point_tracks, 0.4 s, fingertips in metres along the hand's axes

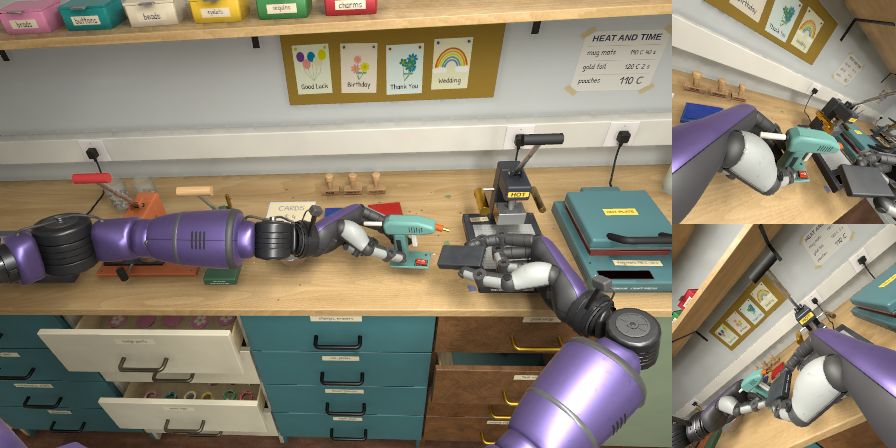R 310 75 1021, -89 -5 45, 38 -62 69, 31, tips 16 42 217, 27 120 219, 11 79 110, -18 75 98, -39 73 89. L 163 63 1161, 89 44 9, -21 58 -78, 23, tips 24 -56 217, 41 -104 219, 11 -108 219, -18 -75 98, -39 -73 89. Camera 895, -7 -75 -66
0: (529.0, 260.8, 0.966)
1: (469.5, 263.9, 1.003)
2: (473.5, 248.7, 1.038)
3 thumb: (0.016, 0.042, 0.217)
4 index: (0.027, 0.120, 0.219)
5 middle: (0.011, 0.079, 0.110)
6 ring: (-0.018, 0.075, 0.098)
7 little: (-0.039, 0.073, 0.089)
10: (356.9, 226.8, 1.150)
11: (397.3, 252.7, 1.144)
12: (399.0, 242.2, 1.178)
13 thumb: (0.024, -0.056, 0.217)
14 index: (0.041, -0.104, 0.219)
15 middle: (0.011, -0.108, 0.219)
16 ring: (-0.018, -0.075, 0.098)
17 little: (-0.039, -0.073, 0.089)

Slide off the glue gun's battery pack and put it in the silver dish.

0: (529.0, 260.7, 0.966)
1: (470.1, 261.6, 1.008)
2: (472.8, 250.9, 1.033)
3 thumb: (0.022, 0.082, 0.206)
4 index: (0.032, 0.084, 0.208)
5 middle: (0.011, 0.078, 0.110)
7 little: (-0.038, 0.073, 0.089)
10: (367.9, 226.9, 1.179)
11: (404.3, 254.1, 1.187)
12: (405.6, 247.2, 1.209)
13 thumb: (0.027, -0.094, 0.203)
14 index: (0.038, -0.087, 0.212)
15 middle: (0.010, -0.089, 0.211)
16 ring: (-0.018, -0.076, 0.098)
17 little: (-0.038, -0.073, 0.089)
